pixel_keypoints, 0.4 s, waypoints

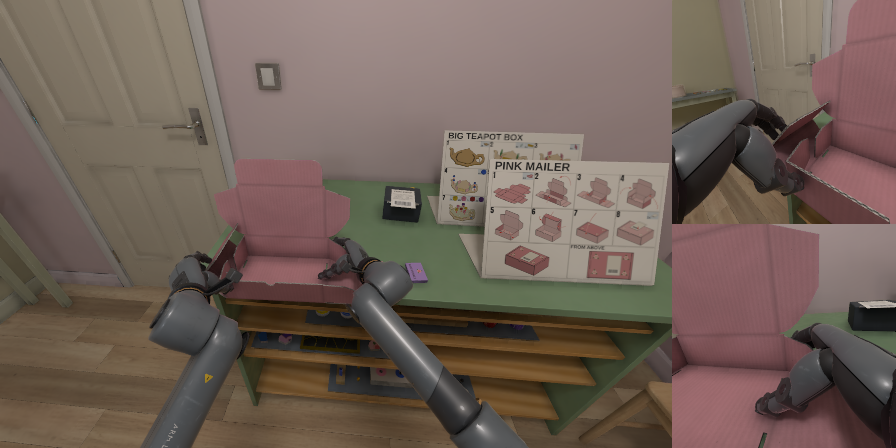R -18 100 733, -68 36 63, 18 -76 62, 76, tips 26 2 125, 28 96 125, 6 93 125, -16 88 121. L -271 115 621, 12 23 97, 77 60 -24, 66, tips 16 -5 123, 27 -88 125, 6 -88 125, -16 -88 121. Base. Camera 1322, 0 -82 -57

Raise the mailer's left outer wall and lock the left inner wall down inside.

R525538510490580515496539507t491500500i500494501m500500500r500501500 L343571512391593509371557510t502500500i500501500r500500501 B500500500
